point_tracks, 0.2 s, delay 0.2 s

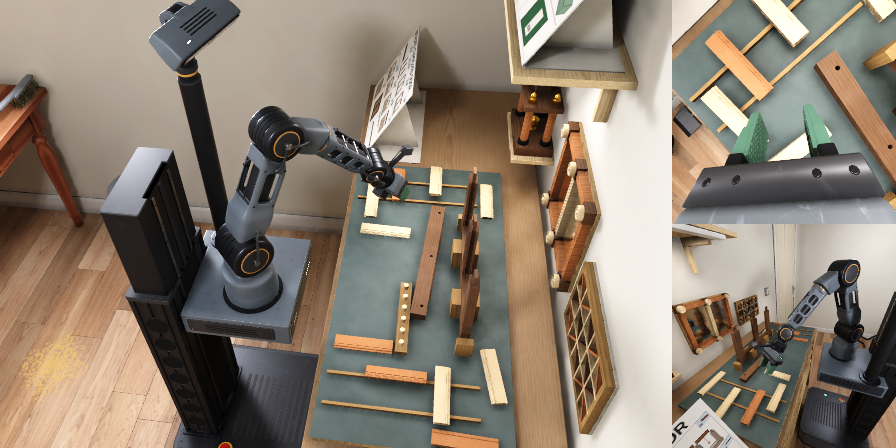R 172 -95 1760, 43 31 85, 76 39 -53, 46. Base. Camera 1322, -3 -70 -72
0: (379.9, 174.0, 1.659)
1: (386.3, 185.6, 1.778)
2: (404.8, 193.9, 1.743)
base: (0.000, 0.000, 0.000)

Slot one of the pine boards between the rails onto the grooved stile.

0: (371.7, 162.7, 1.709)
1: (362.8, 187.4, 1.815)
2: (384.9, 189.7, 1.802)
